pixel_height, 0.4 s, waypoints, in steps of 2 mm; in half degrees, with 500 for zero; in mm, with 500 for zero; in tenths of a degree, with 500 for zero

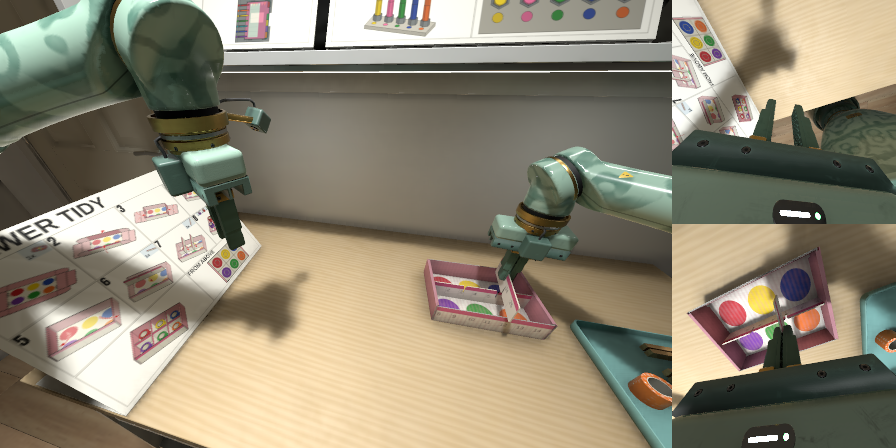R 351 340 328, 1 100 0, 93 -1 -37, 1. L -147 182 251, 1 100 1, 69 0 -72, 24. Base. Camera 1238, 0 55 83, 100 0 0

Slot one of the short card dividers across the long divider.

R472262448501505500499 L229233528 B500500500
